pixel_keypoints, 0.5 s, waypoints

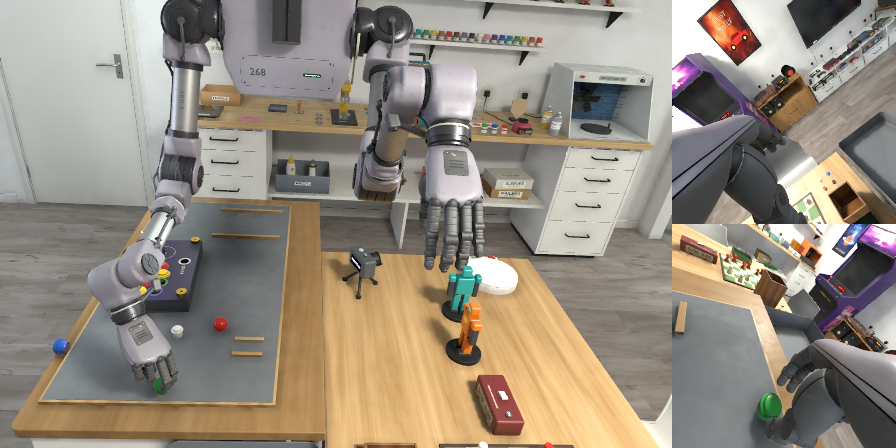R -366 314 1009, -7 87 49, 73 37 -57, 41, tips 15 19 125, 23 75 126, 5 75 125, -11 40 66, -27 38 59. L 139 24 721, -7 87 48, -1 -49 87, 96, tips 15 12 123, 26 -105 124, 5 -106 125, -16 -106 122, -40 -102 103. Base. Camera 1723, 7 -87 -48

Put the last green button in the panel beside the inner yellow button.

R320672515319725512333747516t500500500i500501500m500500500r500500500l500500500 L607410500 B500500500
